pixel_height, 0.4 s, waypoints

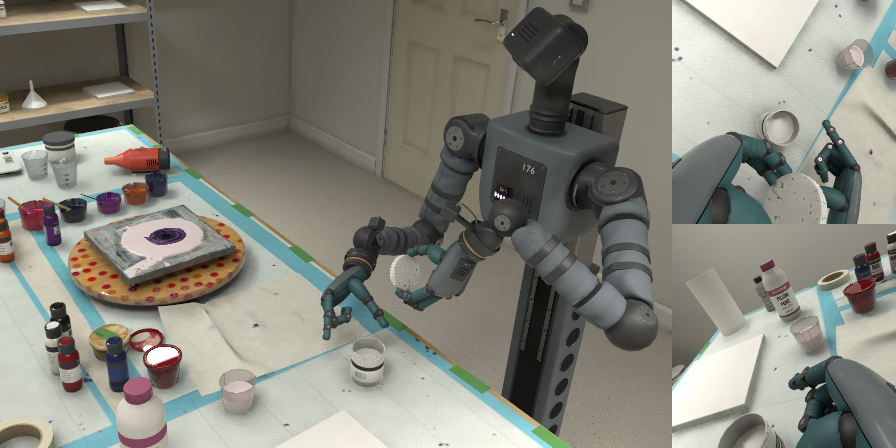R 65 796 1108, 33 46 -82, -92 -1 -38, 72, tips 15 -12 123, 15 106 124, 6 43 74, -10 40 66, -21 39 60. L 157 673 1111, -55 41 72, 19 -78 59, 59, tips 16 -10 124, 24 -84 125, 7 -84 125, -10 -43 56, -22 -42 51. Camera 873, 2 46 89, 100 -4 0

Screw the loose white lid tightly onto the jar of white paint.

R353331067501501499500t500501500i500500500m500500500r500500500l500500500 L410273196492498492485t500473496i499514499m500513498r500500500l501500500
